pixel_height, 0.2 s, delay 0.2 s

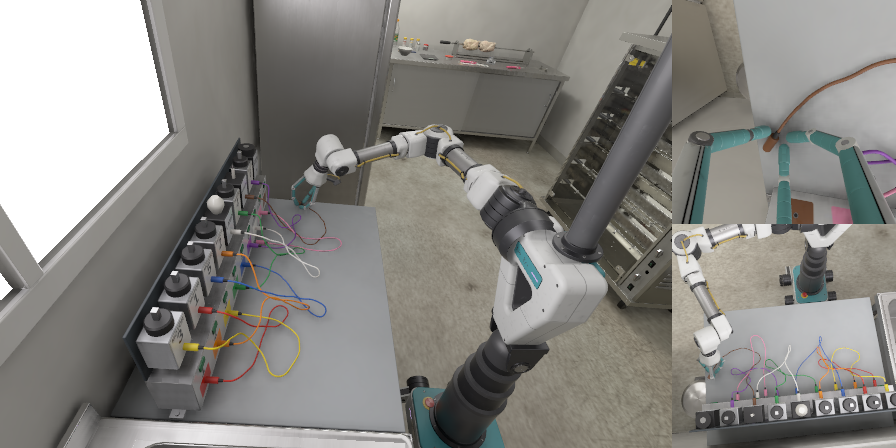R -69 766 1093, -33 93 18, -50 -1 -87, 19, tips 0 -27 199, 8 5 199, -9 6 200. Base. Camera 781, 6 61 79, 100 -9 0

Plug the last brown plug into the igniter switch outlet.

R299204010500500500498t500502500i499499500m503498499 B500500500
